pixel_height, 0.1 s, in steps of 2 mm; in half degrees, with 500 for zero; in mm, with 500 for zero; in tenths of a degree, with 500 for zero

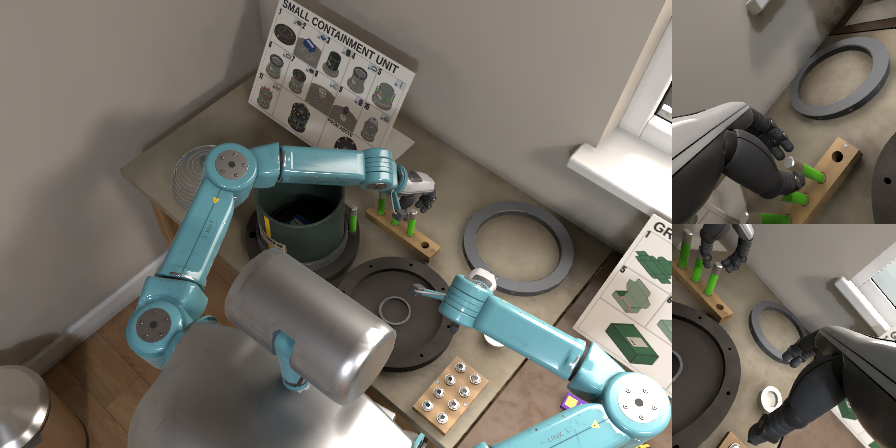R 254 1148 611, -1 100 0, 58 1 81, 90, tips 15 -6 124, 21 99 125, 4 99 125. L 172 1192 869, 0 100 0, -83 0 -55, 28, tips 15 -25 124, 21 -68 125, 4 -68 125. Base. Camera 2050, 0 82 57, 100 0 0

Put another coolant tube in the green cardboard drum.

R468306451500500500499t500501500i500500500m500500500 L413212424500500500501t500499500i500500500m501500500
